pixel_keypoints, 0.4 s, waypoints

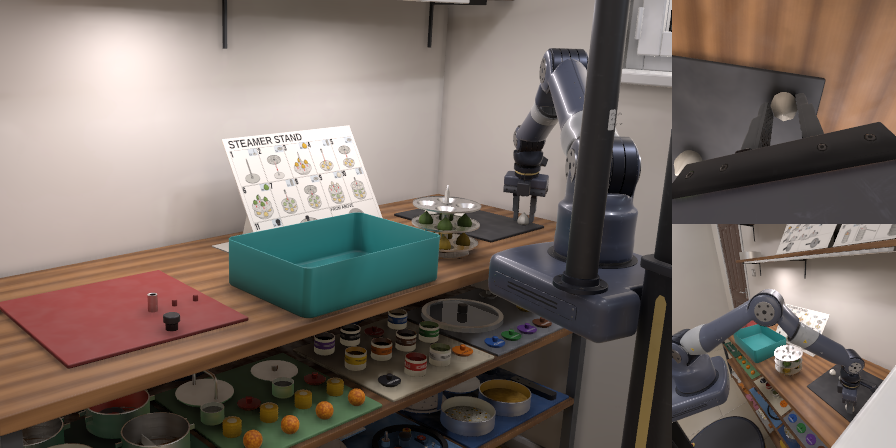R 512 -20 2140, 3 91 41, 92 13 -37, 31. Base. Camera 543, 3 -97 -26

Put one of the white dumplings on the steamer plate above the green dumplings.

R688420497678481497694483498 B500500500
